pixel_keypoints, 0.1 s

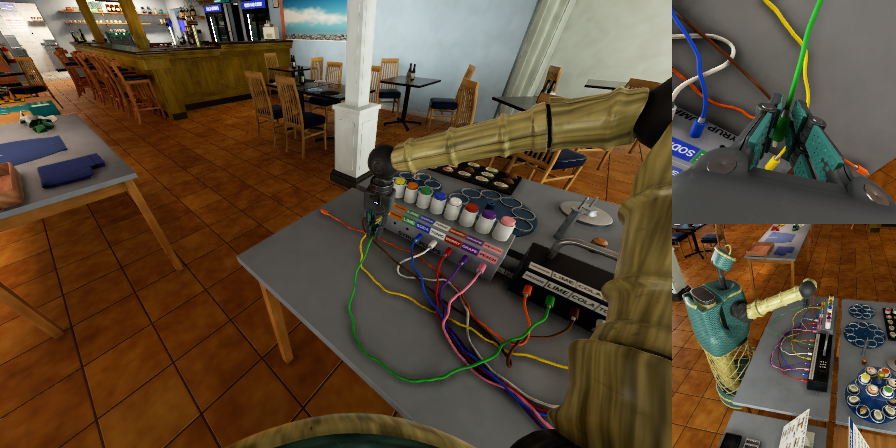R 126 17 787, 0 78 62, -91 -26 33, 16. Base. Camera 1426, 0 -78 -62

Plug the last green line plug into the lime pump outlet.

R556461518554509518549506514
